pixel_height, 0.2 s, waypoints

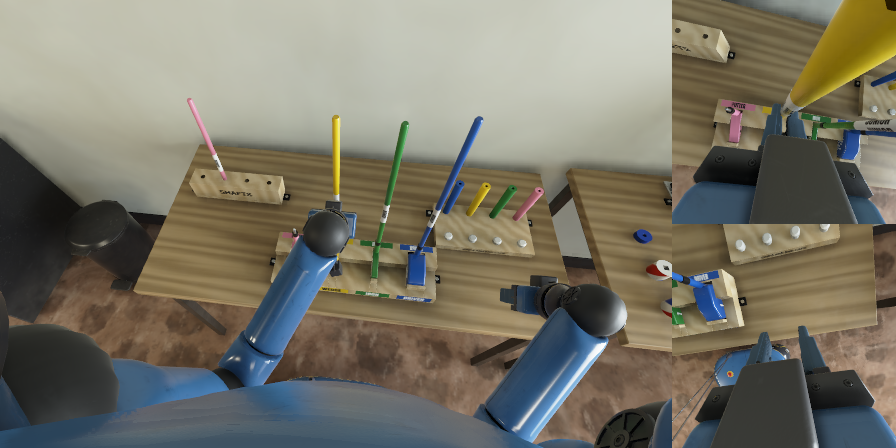R 387 684 237, 4 91 40, 99 0 -11, 41. L 0 651 416, 7 77 64, 99 0 -11, 11. Base. Camera 872, 0 85 52, 100 0 0

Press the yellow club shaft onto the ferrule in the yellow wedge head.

R516296188 L335217217500500500489 B500500500
